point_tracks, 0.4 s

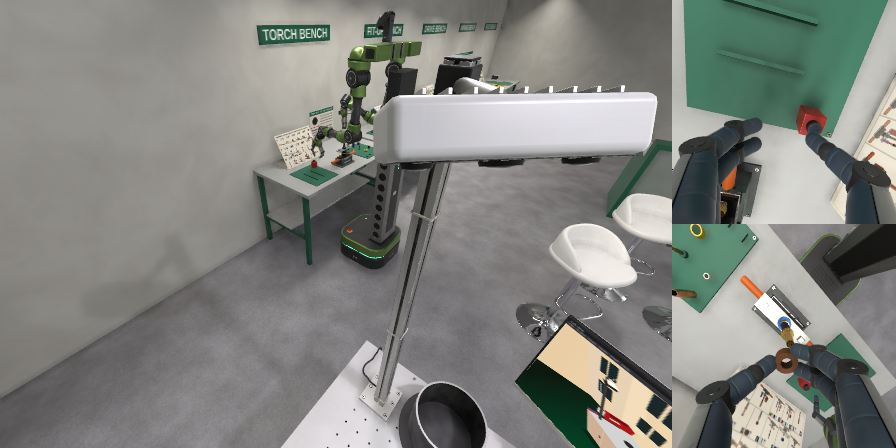R 67 -840 2420, 0 84 55, 18 54 -82, 14, tips 0 -16 145, 12 15 146, -12 16 146. L -157 -587 2404, 0 81 59, -85 -31 42, 47, tips 0 32 146, 12 -32 146, -12 -31 146. Base. Camera 1866, 1 -81 -59
0: (342.9, 111.1, 2.354)
1: (342.3, 125.3, 2.434)
2: (343.1, 126.3, 2.406)
3: (0.000, -0.016, 0.145)
4: (0.012, 0.015, 0.146)
5: (-0.012, 0.016, 0.146)
10: (316.2, 141.0, 2.333)
11: (313.5, 153.9, 2.418)
12: (320.0, 155.5, 2.390)
13: (0.000, 0.032, 0.146)
14: (0.012, -0.032, 0.146)
15: (-0.012, -0.031, 0.146)
base: (0.000, 0.000, 0.000)

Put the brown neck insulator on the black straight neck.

0: (343.7, 112.7, 2.355)
1: (343.3, 126.9, 2.430)
2: (343.7, 127.5, 2.413)
3: (0.000, -0.003, 0.140)
4: (0.012, 0.006, 0.142)
5: (-0.012, 0.004, 0.142)
10: (316.2, 141.0, 2.333)
11: (313.6, 153.9, 2.418)
12: (320.0, 155.5, 2.390)
13: (0.000, 0.032, 0.145)
14: (0.012, -0.031, 0.146)
